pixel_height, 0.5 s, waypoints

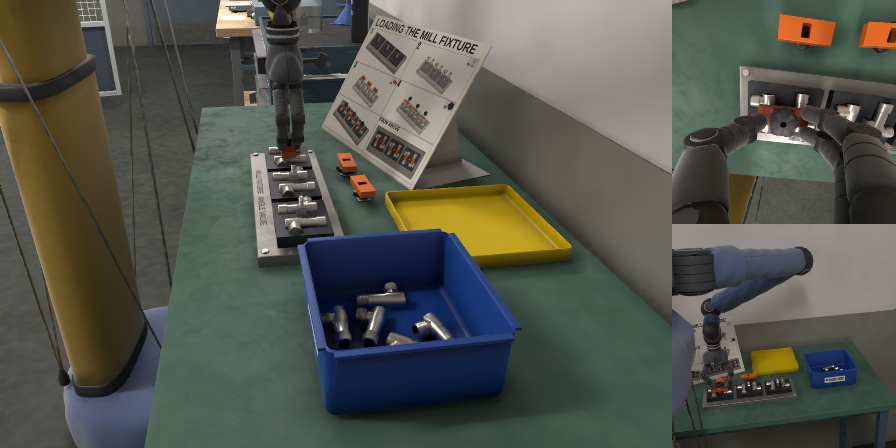R -97 367 1060, 0 100 0, 22 0 -98, 43, tips 0 -34 177, 15 32 178, -15 32 178. Base. Camera 456, 0 47 88, 100 0 0

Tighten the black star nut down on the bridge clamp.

R286133089500459500473t500518495i500486497m500487497 B500500500
